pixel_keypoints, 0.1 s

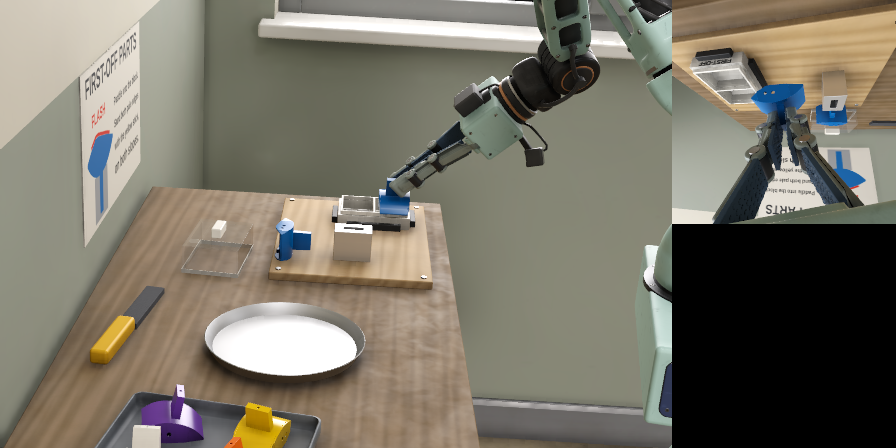R 98 -62 1580, -74 54 41, -5 56 -83, 7. Base. Camera 1427, 5 -93 -36

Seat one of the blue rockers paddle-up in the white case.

R633360501567427499567438503 B500500500
